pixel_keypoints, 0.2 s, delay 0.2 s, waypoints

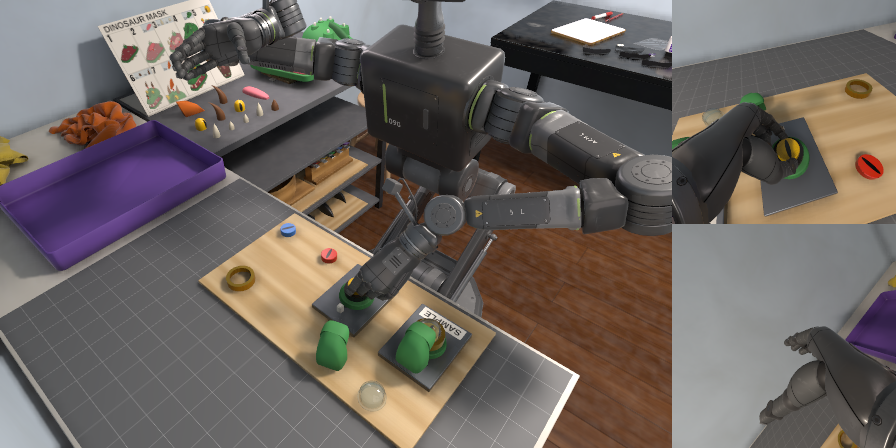R -214 -281 768, -3 74 -67, -100 0 5, 96, tips 15 -12 123, 21 106 124, 4 106 125, -13 107 122, -28 104 102. L 43 116 880, -37 45 81, 62 -54 57, 17, tips 15 -24 124, 15 -69 125, 6 -45 63, -10 -43 56, -22 -42 51. Base. Camera 733, -2 -74 -67

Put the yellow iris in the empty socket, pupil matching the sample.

R388206500 L549551498528576500514597496t500502500i500499500m500501501r501501501l500500500 B500500500
